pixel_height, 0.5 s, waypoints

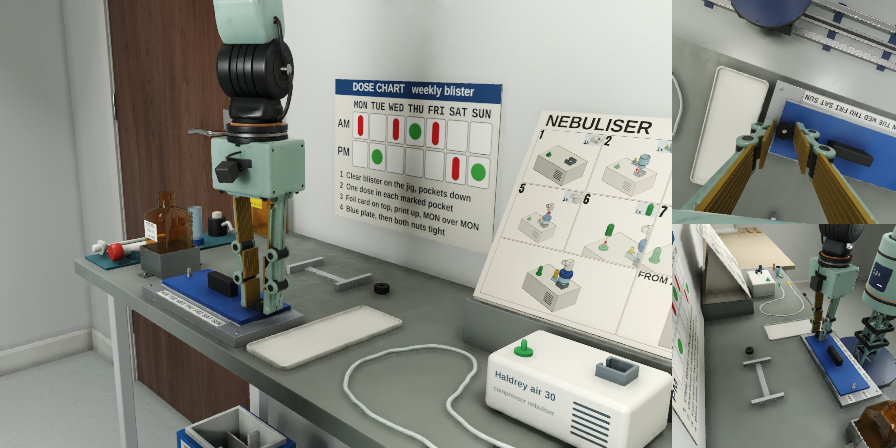R -115 350 946, 0 100 0, -79 0 61, 35. Camera 408, 0 24 97, 100 0 0

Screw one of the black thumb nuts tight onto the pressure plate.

R261292058500511500483
